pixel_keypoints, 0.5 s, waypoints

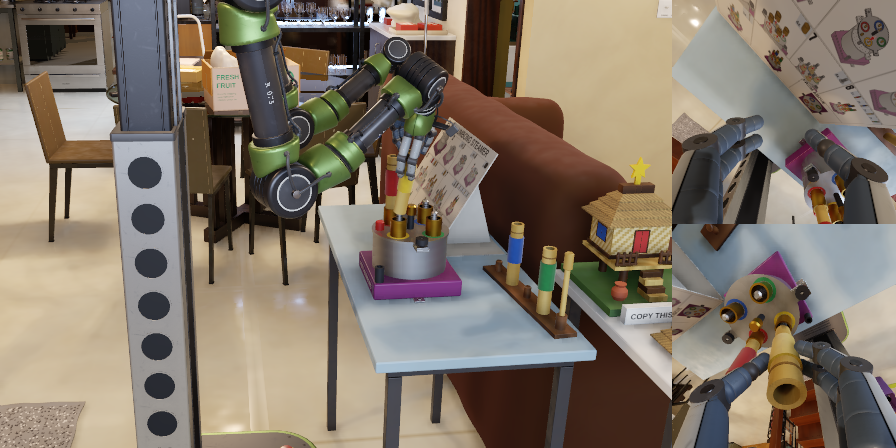R 155 -117 1655, -16 87 47, -33 41 -85, 24, tips 0 -22 145, 12 19 146, -12 19 146. L 198 -200 1998, -1 94 35, 76 24 -60, 45, tips 0 32 146, 12 -30 147, -12 -31 147. Base. Camera 1501, 1 -94 -34

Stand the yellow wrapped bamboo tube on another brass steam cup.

R580348505571423500568429508t500516494i500488496m500485494 L578314500587386499564380501t500500500i500500500m500499500 B499500500
